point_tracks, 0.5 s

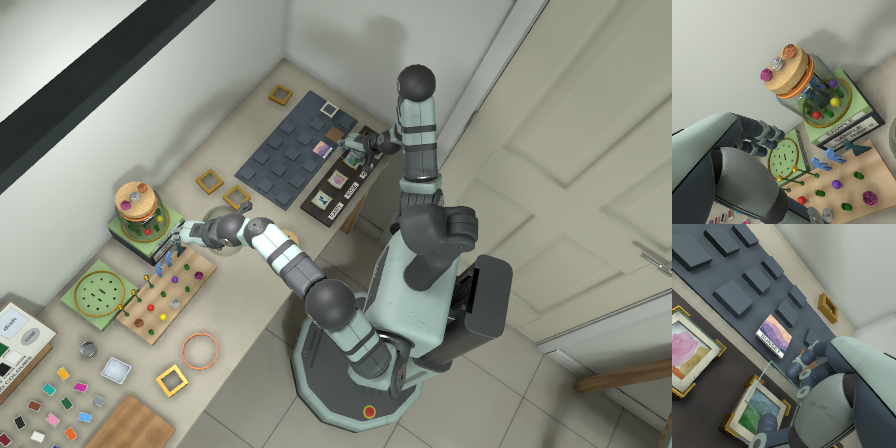R 45 -211 1721, -14 40 91, -76 -63 16, 26, tips 13 13 91, 14 66 92, 5 37 55, -8 35 49. L -327 40 1313, -14 39 91, 95 31 1, 81, tips 13 10 103, 18 -89 104, 3 -89 105, -11 -90 102. Base. Camera 1526, 14 -39 -91
0: (355.8, 134.5, 1.612)
1: (354.9, 159.9, 1.718)
2: (343.7, 151.0, 1.725)
3: (0.013, 0.013, 0.091)
4: (0.014, 0.066, 0.092)
5: (0.005, 0.037, 0.055)
6: (-0.008, 0.035, 0.049)
10: (193.1, 219.9, 1.204)
11: (218.1, 246.2, 1.314)
12: (177.8, 233.2, 1.313)
13: (0.013, 0.010, 0.103)
14: (0.018, -0.089, 0.104)
15: (0.003, -0.089, 0.105)
16: (-0.011, -0.090, 0.102)
base: (0.000, 0.000, 0.000)

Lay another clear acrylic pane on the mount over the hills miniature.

0: (359.1, 137.5, 1.621)
1: (356.5, 160.7, 1.728)
2: (348.5, 155.2, 1.732)
3: (0.013, 0.017, 0.090)
4: (0.014, 0.060, 0.091)
10: (192.5, 220.0, 1.204)
11: (217.6, 246.4, 1.314)
12: (177.4, 233.4, 1.313)
